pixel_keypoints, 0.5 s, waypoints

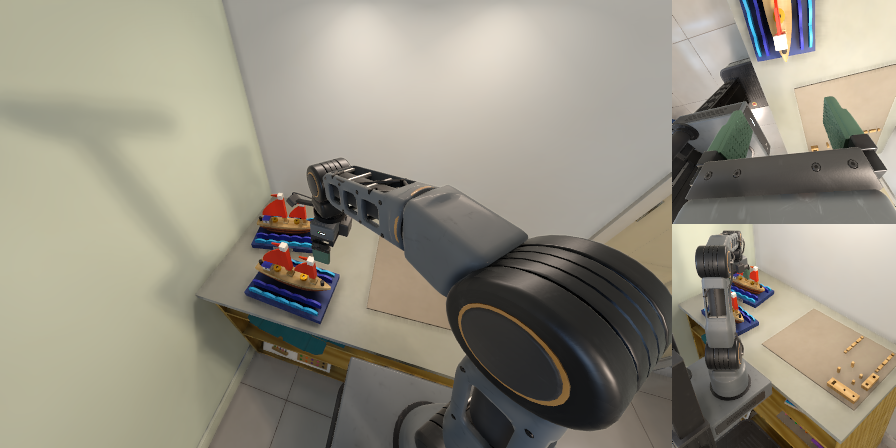R -16 46 557, -3 69 72, 34 -68 66, 89. Base. Camera 1556, 0 -70 -71

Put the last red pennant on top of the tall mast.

R505487507495566502511513509 B500500500
